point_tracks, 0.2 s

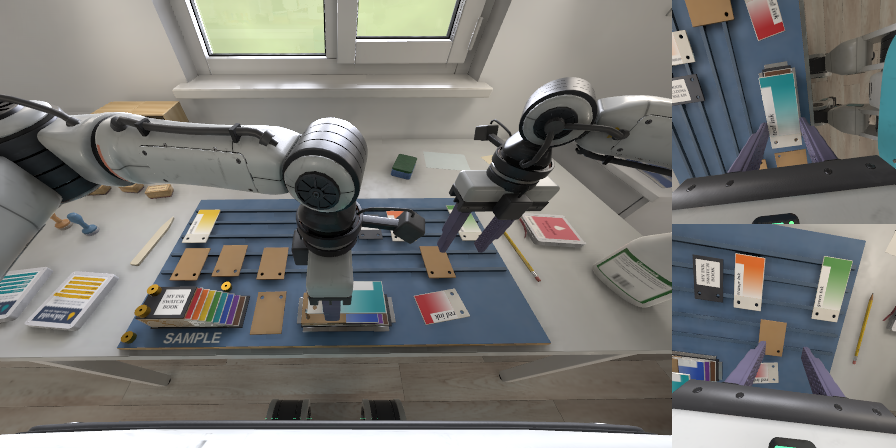R 256 42 455, 0 66 75, 100 -1 0, 66. L -6 121 384, 0 66 75, 1 75 -66, 57. Base. Head 0 49. Camera 456, 0 -66 -75
0: (492.1, 200.0, 0.364)
1: (439.8, 243.6, 0.454)
2: (482.3, 243.4, 0.455)
10: (329.9, 255.2, 0.294)
11: (331.2, 316.7, 0.359)
12: (331.4, 273.2, 0.410)
base: (0.000, 0.000, 0.000)
head: (0.001, 0.850)

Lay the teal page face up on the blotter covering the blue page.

10: (323.9, 255.4, 0.294)
11: (326.3, 315.5, 0.361)
12: (327.0, 274.3, 0.409)
